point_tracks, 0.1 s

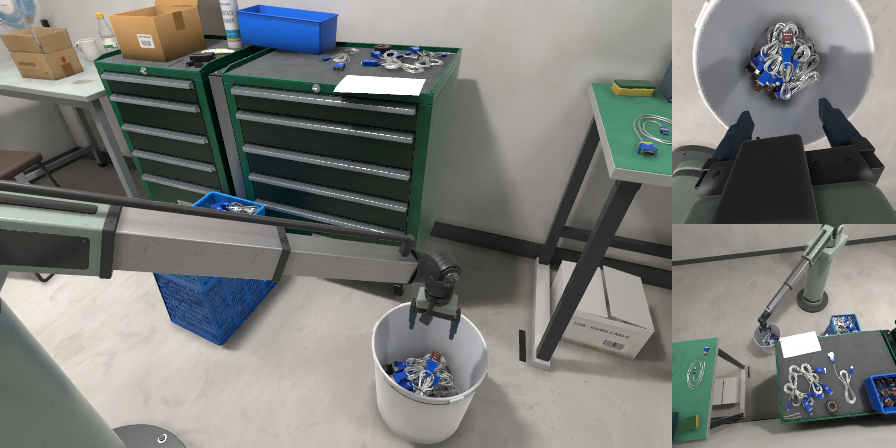R 257 279 1015, 3 80 60, 94 18 -29, 94. Camera 1222, -4 -80 -60
0: (436.6, 296.5, 0.943)
1: (409.7, 321.3, 1.032)
2: (452.7, 332.4, 0.999)

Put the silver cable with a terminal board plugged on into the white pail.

0: (437.1, 293.1, 0.936)
1: (410.0, 318.6, 1.025)
2: (453.4, 329.5, 0.992)
